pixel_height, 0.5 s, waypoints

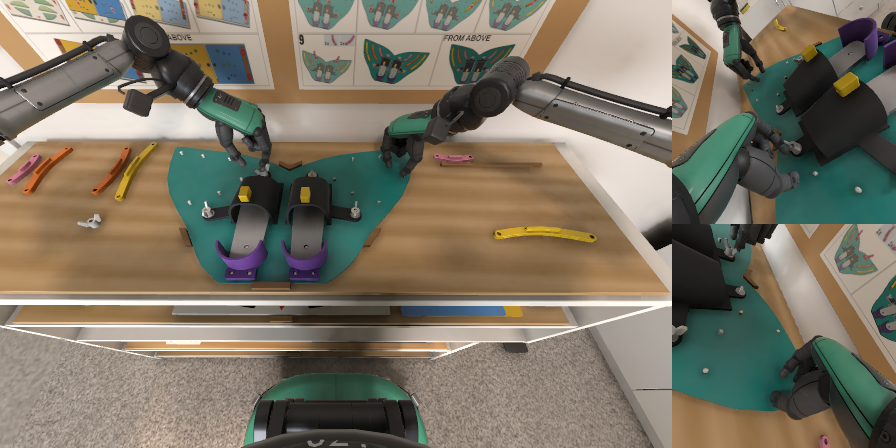R 127 354 392, 0 100 0, -70 0 72, 10, tips 15 29 124, 15 64 125, 7 44 74, -10 40 66, -22 39 59. L -167 338 390, -1 100 0, -100 -1 0, 16, tips 15 -23 125, 15 -63 124, 6 -44 74, -10 -40 66, -21 -39 60. Base. Head 0 43. Camera 385, 0 82 57, 100 0 0

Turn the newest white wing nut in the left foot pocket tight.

R396167028500500500501t500500500i500501500m500500500r500500500l500500500 L256164046500500500506t500501500i499488501m500500500r500500500l500500500 B500500500 E500499
